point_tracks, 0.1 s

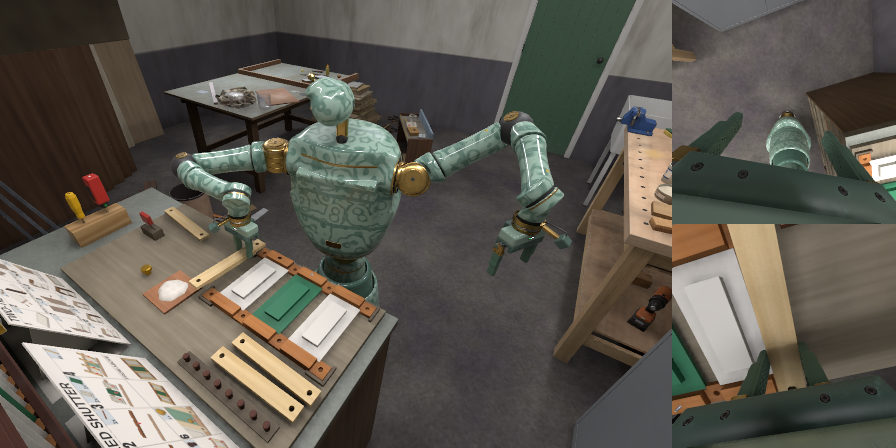R -304 91 1106, -5 82 57, -81 -37 46, 39. L 457 105 880, -2 80 60, -91 24 -34, 110. Base. Camera 827, 1 -80 -61
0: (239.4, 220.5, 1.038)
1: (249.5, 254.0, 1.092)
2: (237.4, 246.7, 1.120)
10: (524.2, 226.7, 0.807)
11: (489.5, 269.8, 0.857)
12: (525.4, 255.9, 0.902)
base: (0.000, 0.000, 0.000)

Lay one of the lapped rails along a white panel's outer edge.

0: (246.3, 222.7, 1.048)
1: (255.6, 255.1, 1.105)
2: (244.9, 249.3, 1.127)
10: (524.3, 226.7, 0.807)
11: (489.6, 269.8, 0.857)
12: (525.4, 255.9, 0.902)
